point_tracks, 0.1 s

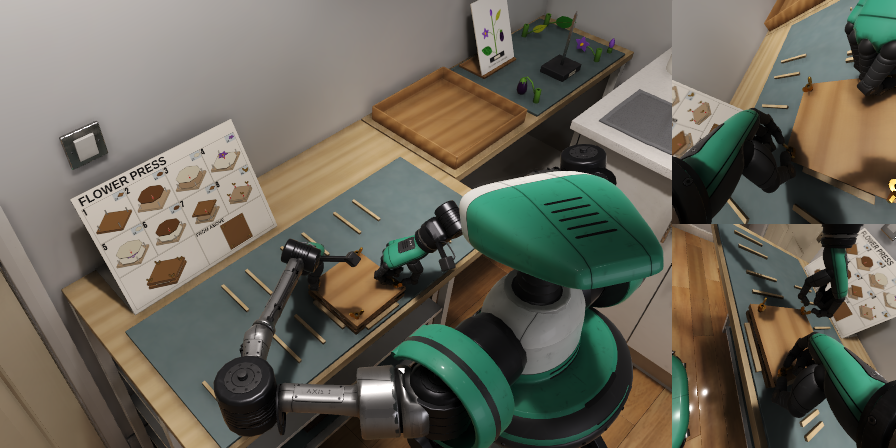R 141 139 1438, 1 71 71, -100 0 1, 7, tips 18 31 106, 18 63 108, 6 43 74, -10 40 66, -21 39 59. L -46 128 1432, 1 71 70, -5 70 -71, 5, tips 18 -33 106, 18 -61 107, 6 -43 73, -10 -40 65, -21 -39 59. Base. Camera 1173, 0 -70 -71
0: (399.5, 248.0, 1.353)
1: (402.0, 283.4, 1.438)
2: (390.2, 283.4, 1.438)
3: (0.018, 0.031, 0.106)
4: (0.018, 0.063, 0.108)
5: (0.006, 0.043, 0.074)
6: (-0.010, 0.040, 0.066)
7: (-0.021, 0.039, 0.059)
10: (313.2, 242.6, 1.348)
11: (314.4, 282.9, 1.423)
12: (315.2, 274.7, 1.441)
13: (0.018, -0.033, 0.106)
14: (0.018, -0.061, 0.107)
15: (0.006, -0.043, 0.073)
16: (-0.010, -0.040, 0.065)
17: (-0.021, -0.039, 0.059)
base: (0.000, 0.000, 0.000)

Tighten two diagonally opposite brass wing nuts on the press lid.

0: (399.6, 248.2, 1.352)
1: (401.3, 285.2, 1.433)
2: (390.5, 281.3, 1.442)
3: (0.019, 0.031, 0.106)
4: (0.017, 0.062, 0.108)
10: (312.8, 242.3, 1.348)
11: (316.7, 282.6, 1.423)
12: (312.6, 274.5, 1.441)
13: (0.018, -0.031, 0.106)
14: (0.018, -0.063, 0.107)
15: (0.006, -0.043, 0.074)
16: (-0.010, -0.040, 0.066)
17: (-0.021, -0.039, 0.060)
